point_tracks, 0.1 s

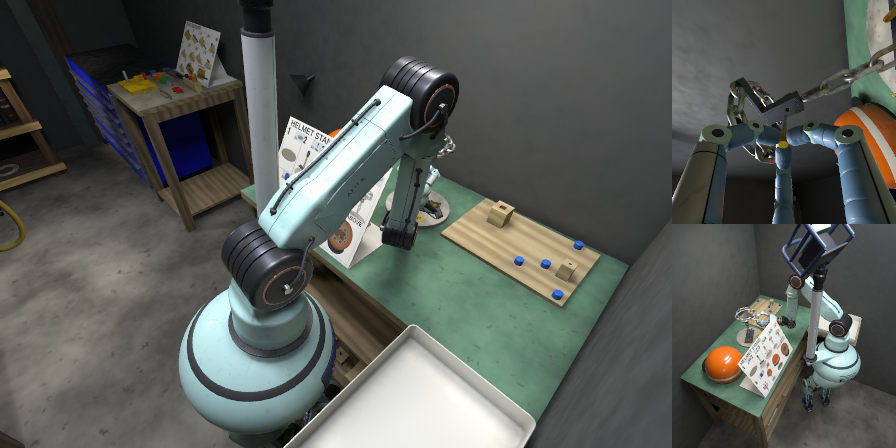R 239 -155 991, 34 -70 62, -79 15 60, 9, tips 0 -13 132, 11 6 132, -11 6 132. Base. Camera 738, -1 -75 -66
0: (410.1, 196.1, 0.917)
1: (423.7, 167.2, 0.983)
2: (414.3, 169.7, 1.000)
3: (0.000, -0.013, 0.132)
4: (0.011, 0.006, 0.132)
5: (-0.011, 0.006, 0.132)
base: (0.000, 0.000, 0.000)

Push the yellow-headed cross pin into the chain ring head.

0: (410.1, 196.1, 0.917)
1: (422.2, 167.6, 0.985)
2: (415.7, 169.3, 0.997)
3: (0.000, -0.007, 0.128)
4: (0.000, 0.000, 0.124)
5: (-0.003, 0.000, 0.126)
